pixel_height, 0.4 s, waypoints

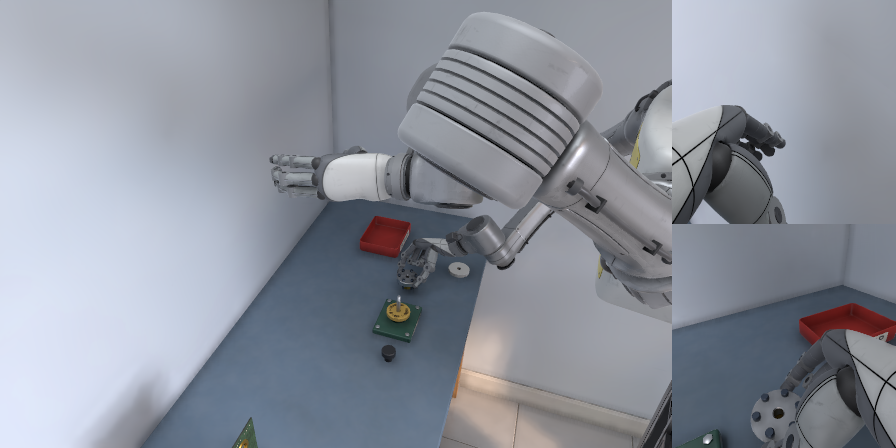R 166 889 1053, -55 78 -30, -45 2 89, 34, tips 13 14 134, 17 81 136, 7 48 68, -11 46 60. L -44 366 721, -46 25 86, 89 4 46, 104, tips 9 10 133, 25 -112 135, 7 -113 135, -11 -113 131. Base. Camera 936, -2 56 83, 100 3 0

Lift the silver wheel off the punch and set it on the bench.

R407276041500500500485t502525496i502475493m500500500r500499500 L313157570500500500500 B500500500
